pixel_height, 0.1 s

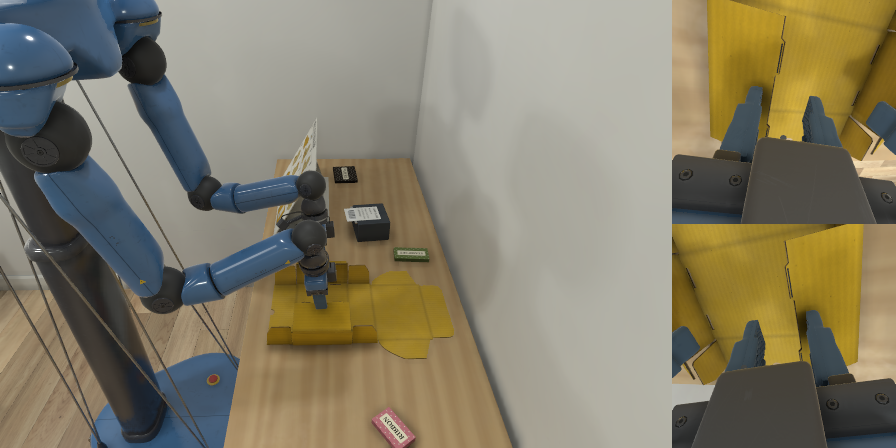R -34 777 779, 9 98 20, 3 20 -98, 40. L -37 776 906, 10 97 -20, 3 -20 -98, 40. Base. Camera 903, 0 58 81, 100 0 0

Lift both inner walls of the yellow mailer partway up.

R319289155500500488501 L320252156500500487499 B500500500
